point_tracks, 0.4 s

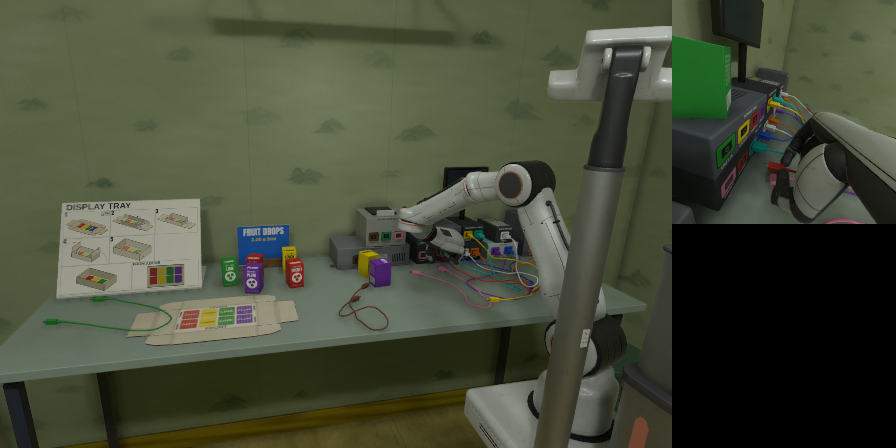R 392 134 1486, 9 73 68, 97 -21 9, 0, tips 25 50 154, 26 78 157, 10 64 89, -14 61 79, -31 60 72. Base. Camera 1391, 1 -96 -27
0: (445.5, 236.5, 1.405)
1: (440.0, 260.4, 1.485)
2: (445.2, 259.2, 1.487)
3: (0.025, 0.050, 0.154)
4: (0.026, 0.078, 0.157)
5: (0.010, 0.064, 0.089)
6: (-0.014, 0.061, 0.079)
7: (-0.031, 0.060, 0.072)
base: (0.000, 0.000, 0.000)

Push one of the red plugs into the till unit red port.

0: (443.1, 238.1, 1.421)
1: (437.6, 261.5, 1.502)
2: (442.8, 260.4, 1.503)
3: (0.029, 0.073, 0.142)
4: (0.031, 0.055, 0.142)
6: (-0.015, 0.061, 0.080)
7: (-0.031, 0.059, 0.072)
